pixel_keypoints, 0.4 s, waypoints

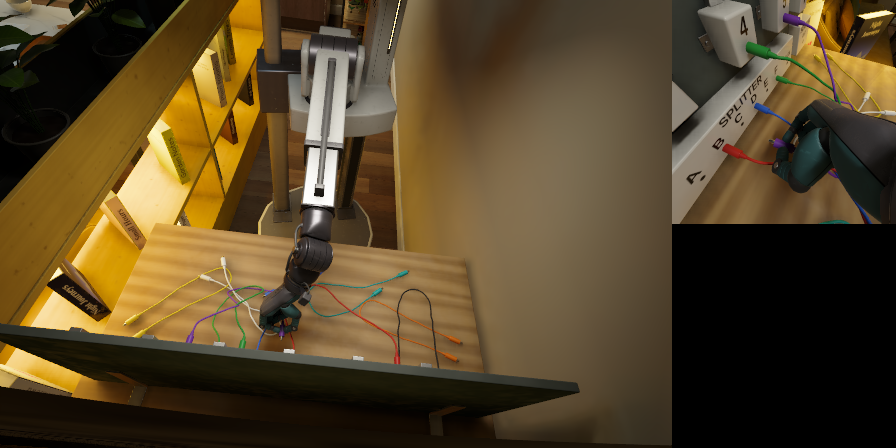R -130 266 815, 15 90 41, -99 11 13, 0, tips 17 36 105, 19 56 103, 7 33 70, -8 29 64, -17 31 56. Base. Camera 899, 9 -58 -81

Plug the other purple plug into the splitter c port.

R430629499446688495435688498t503517488i504486491m500500500r500500499l501499501
